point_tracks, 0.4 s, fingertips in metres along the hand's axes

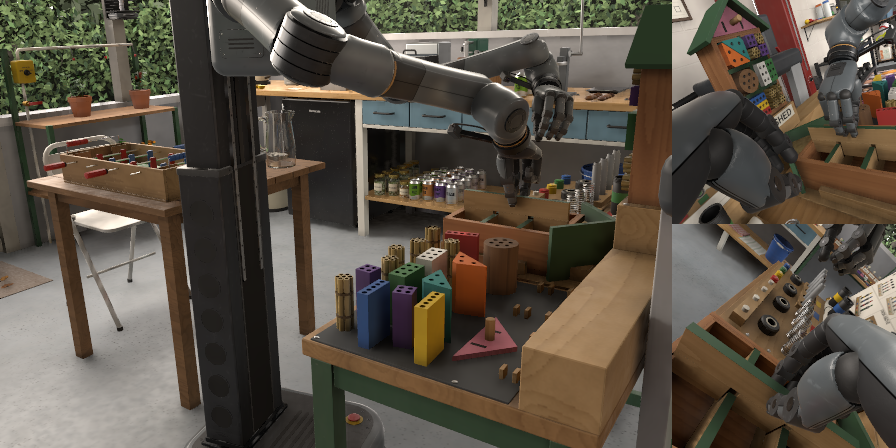R 342 -53 1211, 11 91 40, 57 -38 72, 5, tips 17 36 124, 24 58 125, 6 58 124, -13 40 59. L 446 -197 1368, -24 95 -19, -18 14 97, 10, tips 17 -34 123, 25 -60 124, 6 -60 125, -14 -60 121. Base. Camera 441, -3 -96 -29
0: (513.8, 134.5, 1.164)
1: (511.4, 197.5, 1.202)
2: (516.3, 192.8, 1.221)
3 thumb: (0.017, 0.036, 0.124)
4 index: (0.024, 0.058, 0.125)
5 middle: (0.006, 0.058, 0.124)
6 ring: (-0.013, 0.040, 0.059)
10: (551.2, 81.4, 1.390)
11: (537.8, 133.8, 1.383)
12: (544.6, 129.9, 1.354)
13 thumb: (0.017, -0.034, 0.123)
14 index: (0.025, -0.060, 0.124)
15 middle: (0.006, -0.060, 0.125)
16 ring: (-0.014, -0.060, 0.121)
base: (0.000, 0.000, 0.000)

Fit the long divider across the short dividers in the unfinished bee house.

0: (513.9, 139.2, 1.167)
1: (512.2, 201.4, 1.207)
2: (516.0, 197.7, 1.221)
3 thumb: (0.018, 0.047, 0.121)
4 index: (0.024, 0.052, 0.123)
5 middle: (0.006, 0.053, 0.122)
10: (551.3, 81.4, 1.390)
11: (537.9, 133.8, 1.383)
12: (544.7, 129.9, 1.354)
13 thumb: (0.016, -0.034, 0.124)
14 index: (0.024, -0.060, 0.125)
